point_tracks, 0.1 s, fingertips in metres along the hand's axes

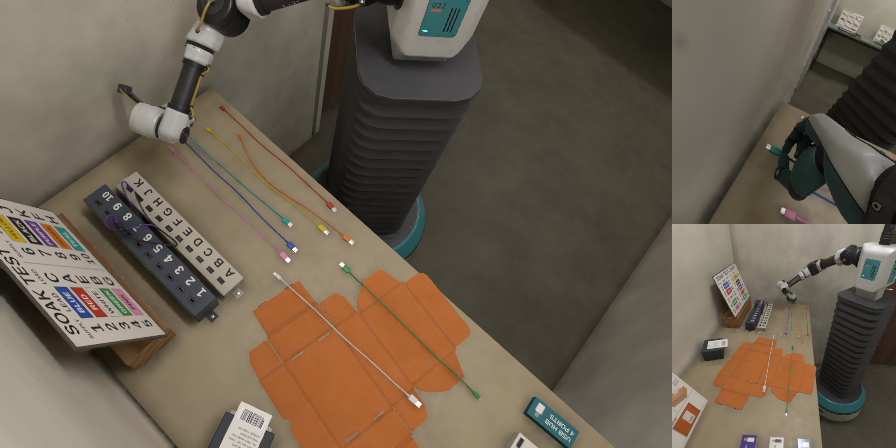R -464 -296 1365, -35 17 92, 65 -67 37, 0, tips 18 39 105, 19 55 107, 7 44 66, -10 42 58, -21 41 53. Base. Camera 2041, 11 -40 -91
0: (174.7, 102.7, 1.254)
1: (170.4, 121.6, 1.361)
2: (175.8, 117.5, 1.368)
3 thumb: (0.018, 0.039, 0.105)
4 index: (0.019, 0.055, 0.107)
5 middle: (0.007, 0.044, 0.066)
6 ring: (-0.010, 0.042, 0.058)
7 little: (-0.021, 0.041, 0.053)
base: (0.000, 0.000, 0.000)

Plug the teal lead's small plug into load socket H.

0: (173.9, 100.5, 1.245)
1: (169.9, 119.7, 1.353)
2: (175.3, 115.6, 1.360)
3 thumb: (0.018, 0.041, 0.105)
4 index: (0.019, 0.053, 0.106)
5 middle: (0.007, 0.044, 0.065)
6 ring: (-0.011, 0.043, 0.057)
7 little: (-0.021, 0.042, 0.052)
